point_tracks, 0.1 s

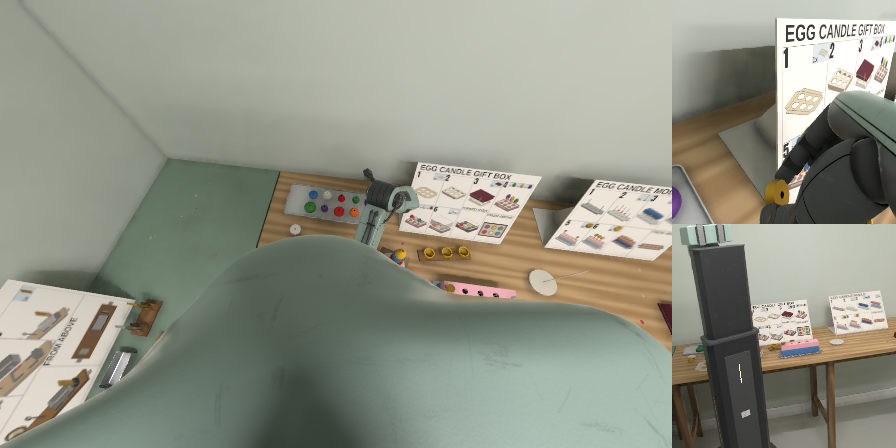R 209 -67 825, -9 27 96, 94 -31 17, 11, tips 20 35 149, 21 76 150, 8 54 75, -13 51 67. Base. Camera 1684, 0 -44 -90
0: (404.4, 191.6, 0.710)
1: (388.1, 206.0, 0.822)
2: (395.5, 203.5, 0.828)
3: (0.020, 0.035, 0.149)
4: (0.021, 0.076, 0.150)
5: (0.008, 0.054, 0.075)
6: (-0.013, 0.051, 0.067)
base: (0.000, 0.000, 0.000)

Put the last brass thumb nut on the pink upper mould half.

0: (417.8, 198.8, 0.686)
1: (401.2, 214.5, 0.797)
2: (405.9, 212.4, 0.801)
3: (0.020, 0.042, 0.146)
4: (0.022, 0.069, 0.149)
5: (0.008, 0.053, 0.076)
